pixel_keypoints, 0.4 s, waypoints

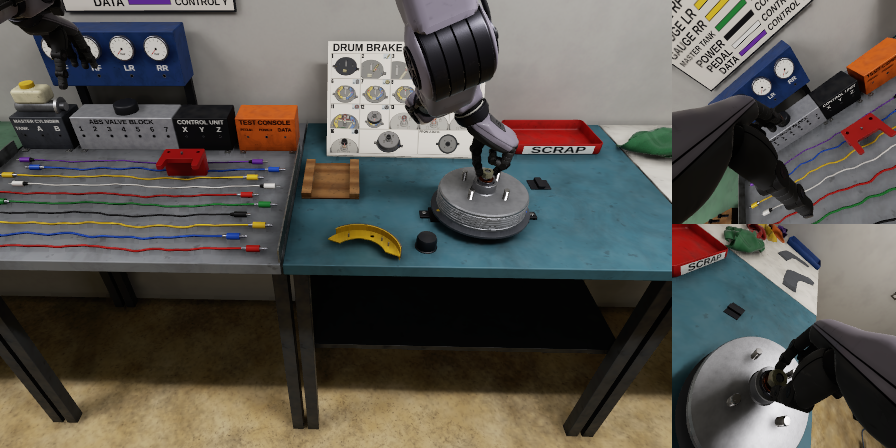R 324 -113 953, 1 78 62, 99 7 -10, 9, tips 14 29 124, 22 62 126, 5 44 67, -11 40 59, -27 38 54. L -541 -315 935, 1 78 63, -1 63 -78, 96, tips 15 12 123, 26 -105 124, 5 -106 125, -16 -106 122, -40 -102 103. Base. Camera 635, -1 -78 -63

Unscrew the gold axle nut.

R664341499649421494654417506t503518495i499483494m500500497r500501498l500502497 L218181500228289500254259500 B500500500
